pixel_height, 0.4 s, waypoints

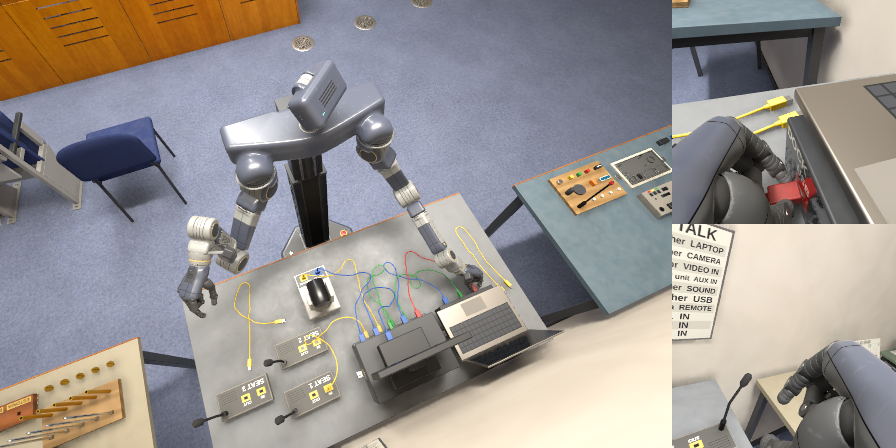R -374 1000 201, 16 88 -44, -44 -34 -83, 18, tips 15 24 124, 15 70 126, 6 44 74, -10 40 66, -21 39 59. L 592 1436 371, 24 80 -56, -92 0 -40, 1, tips 8 -38 122, 15 -63 126, 6 -45 63, -10 -43 56, -22 -42 51. Base. Camera 1477, 0 90 43, 100 0 0

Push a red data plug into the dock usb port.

R208308476500500500501t500500500i500500500m500500500r500500500l500500500 L473290042499503500499t511472487i508536483m500500500r500500500l500500500 B500500500
